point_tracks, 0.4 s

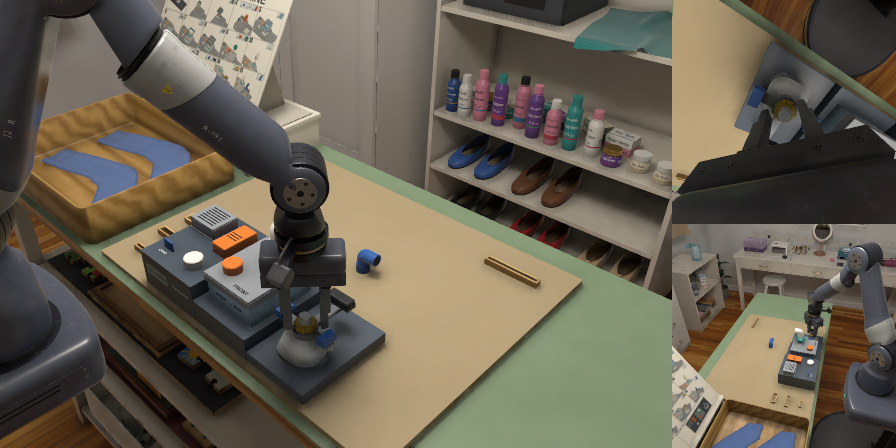R -42 132 926, 2 84 55, -100 3 -2, 40. Base. Camera 716, -2 -83 -56
0: (301.3, 247.0, 0.861)
1: (326.4, 316.8, 0.927)
2: (283.7, 318.2, 0.926)
base: (0.000, 0.000, 0.000)

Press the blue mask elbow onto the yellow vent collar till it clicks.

0: (308.6, 212.9, 0.861)
1: (333.2, 283.9, 0.929)
2: (290.6, 287.7, 0.924)
